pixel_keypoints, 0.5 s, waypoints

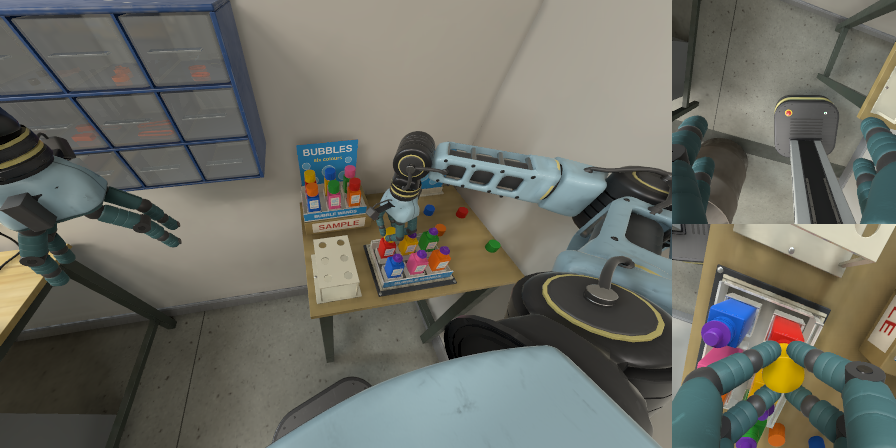R 143 20 574, 1 65 76, -52 -65 55, 3, tips 19 -10 129, 19 10 130, -19 8 129, -19 -10 130. L -306 33 315, 0 65 76, 89 -34 30, 112, tips 19 66 131, 19 -66 131, -19 -66 131, -19 66 131. Base. Camera 576, 0 -65 -76

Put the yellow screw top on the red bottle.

R564462514555516515552511508t500506498i500486493m500488494r500515493 L197431499335509500225562500 B500500500
